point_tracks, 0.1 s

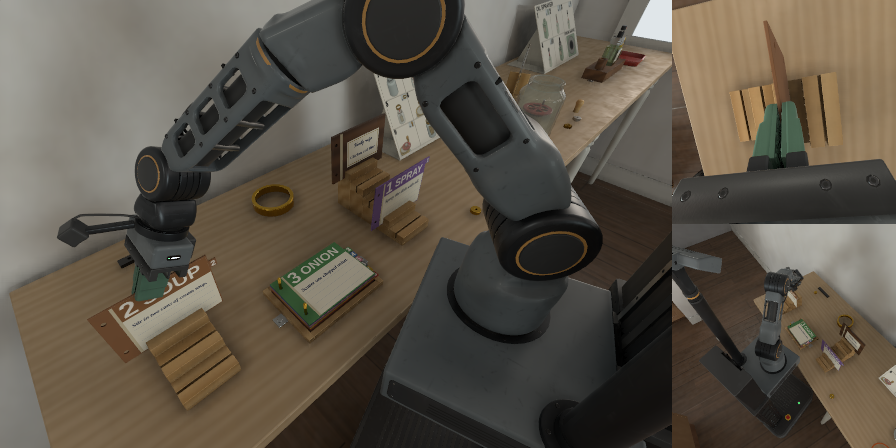R -283 98 524, -36 87 33, -68 -49 55, 2. Base. Camera 1445, -1 -74 -67
0: (163.0, 218.3, 0.484)
1: (150.5, 292.3, 0.518)
2: (144.8, 283.6, 0.530)
base: (0.000, 0.000, 0.000)

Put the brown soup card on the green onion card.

0: (161.0, 214.0, 0.479)
1: (148.2, 288.7, 0.513)
2: (143.0, 280.8, 0.524)
